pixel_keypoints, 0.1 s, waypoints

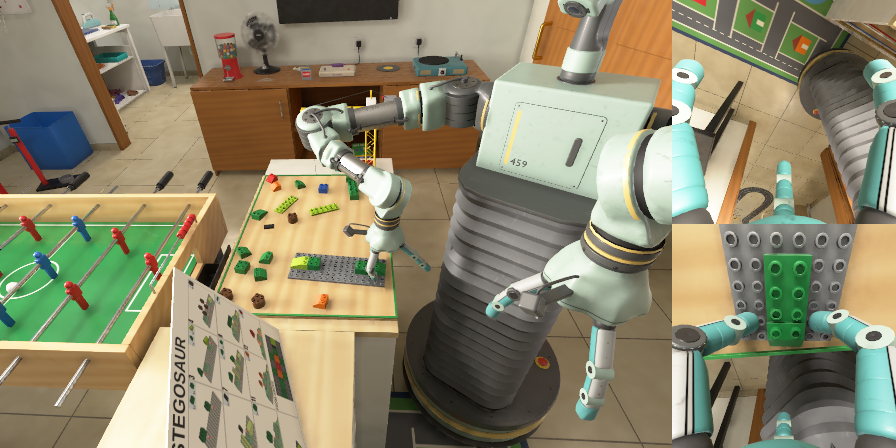R 120 114 932, 1 78 63, 62 -49 61, 105, tips 0 -34 146, 30 17 147, -98 56 127. L 280 145 444, 5 78 62, -78 -36 51, 142, tips 0 82 147, 71 -41 147, -71 -41 147. Base. Camera 708, -5 -78 -62

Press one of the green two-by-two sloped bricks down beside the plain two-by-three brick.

R548499482530577480558533487t500501501i499501500m500500500 L762571500 B500500500
